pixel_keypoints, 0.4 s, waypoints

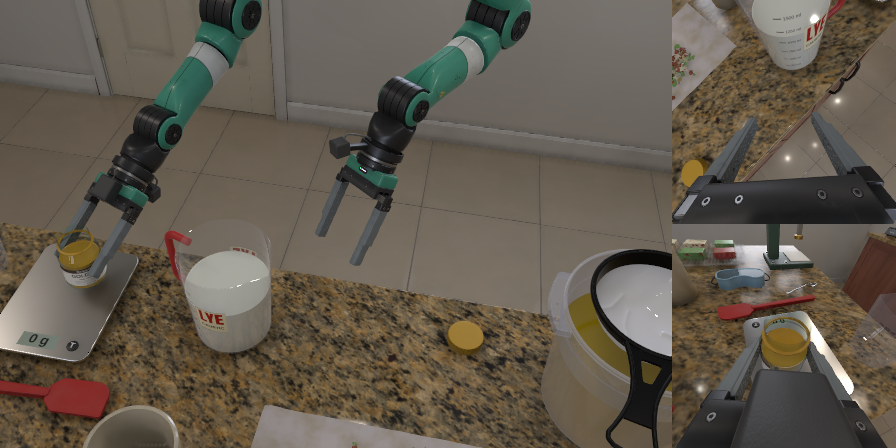R -399 57 1036, -46 87 -16, -85 -38 37, 63. L 6 30 1064, -39 87 29, -61 -48 63, 80. Base. Camera 1765, 1 -71 -70

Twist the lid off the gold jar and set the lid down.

R265491487241608488208578485 L533427500484504500522551500 B500500500
